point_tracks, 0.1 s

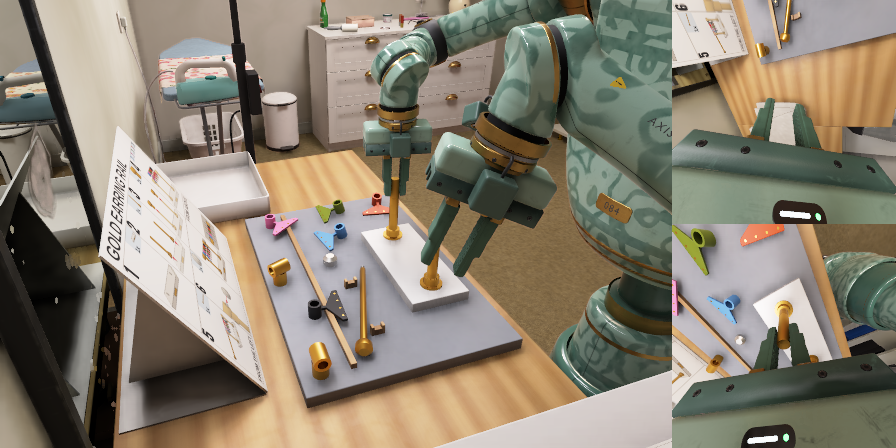R 106 -65 901, 2 86 51, 100 -5 4, 16. L 117 35 530, -32 82 48, 94 35 4, 27. Base. Camera 1387, -2 -86 -51
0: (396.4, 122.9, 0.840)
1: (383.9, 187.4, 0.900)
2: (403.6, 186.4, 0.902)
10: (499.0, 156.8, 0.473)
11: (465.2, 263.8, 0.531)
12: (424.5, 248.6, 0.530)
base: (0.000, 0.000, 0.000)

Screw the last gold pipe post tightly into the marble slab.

0: (396.4, 123.9, 0.840)
1: (386.2, 186.5, 0.906)
2: (401.5, 189.2, 0.896)
10: (498.8, 157.1, 0.472)
11: (465.2, 264.2, 0.530)
12: (424.3, 249.0, 0.529)
